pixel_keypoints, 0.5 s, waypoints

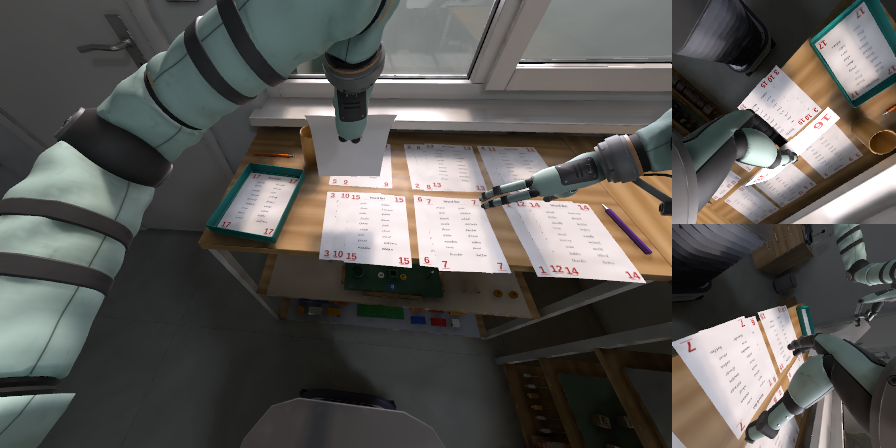R 335 -43 418, 0 25 97, -100 7 -1, 81, tips 13 -20 99, 18 98 100, 3 99 100. L 24 -174 370, 11 -41 91, -9 -91 -40, 0, tips 12 -35 105, 14 -46 106, 6 -37 58. Base. Head 6 36. Camera 450, -3 -59 -80

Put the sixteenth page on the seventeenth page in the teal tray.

R745418500704462500651468500t500501500i500500500m500500500 L403317604445318571446337570t501493498i501508497m500500500 B499501500
